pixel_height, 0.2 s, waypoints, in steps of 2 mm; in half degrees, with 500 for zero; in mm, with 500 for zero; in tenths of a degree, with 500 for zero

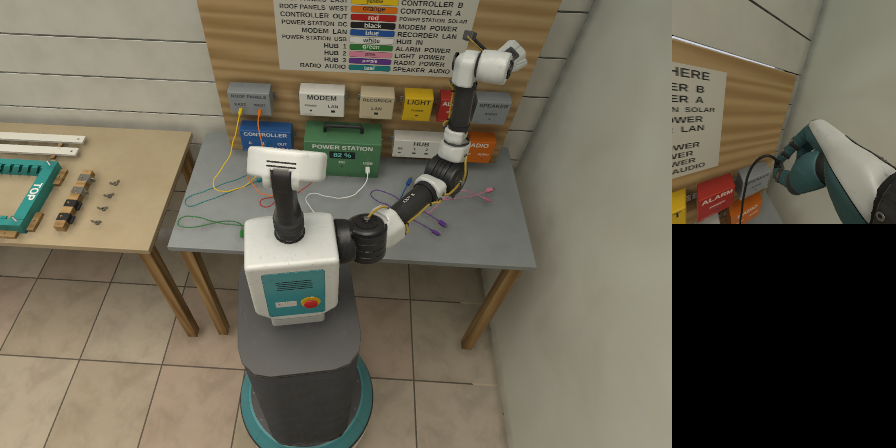R 459 744 1123, 4 81 58, 74 -41 53, 1, tips 14 35 124, 17 57 127, 7 45 64, -10 43 56, -22 41 51. Base. Camera 2168, 1 80 60, 100 -1 0

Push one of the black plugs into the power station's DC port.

R496053731510498498499t501509497i501489496m500500500r500500500l500500500 B500500500
